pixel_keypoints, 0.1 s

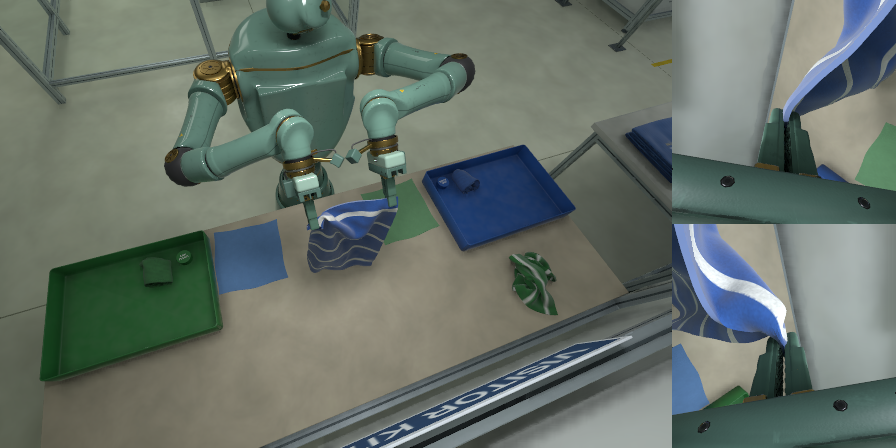R -53 -2 708, 19 91 37, 28 32 -91, 5. L 134 -57 745, 20 90 38, -28 -32 91, 3. Base. Camera 1094, 4 -46 -89

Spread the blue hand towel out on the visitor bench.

R467441484478514477481518486 L554406486557477488563482478
